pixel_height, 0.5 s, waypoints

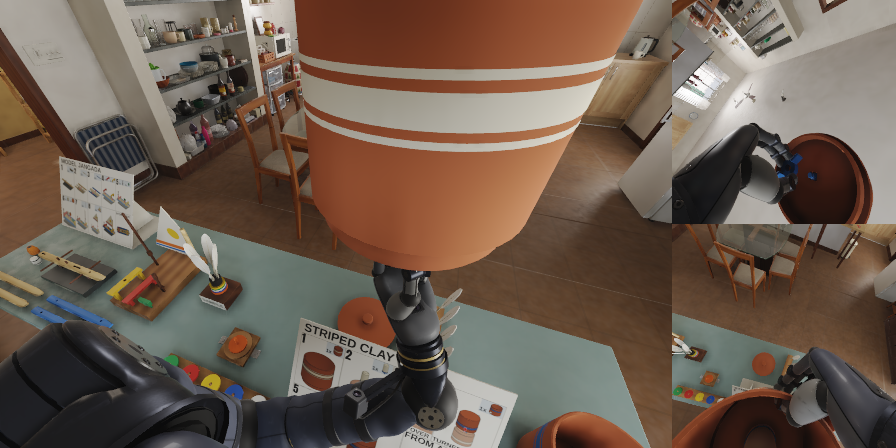R 106 54 297, -43 88 -22, 46 42 78, 4, tips 13 37 122, 21 52 126, 3 58 126, -13 56 123, -28 50 109. L 78 224 216, 0 -100 0, 32 0 -95, 17, tips 17 -30 124, 24 -63 126, 6 -62 125, -10 -43 56, -22 -42 51. Base. Head 31 41. Camera 802, 0 66 75, 100 0 0

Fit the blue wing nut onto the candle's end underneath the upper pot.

R448056752496500502496t508534482i497474486m503486493r501492496l501498499 L407231608497501497485t501489497i499508498m501501500r500501500l500500500 B500500500
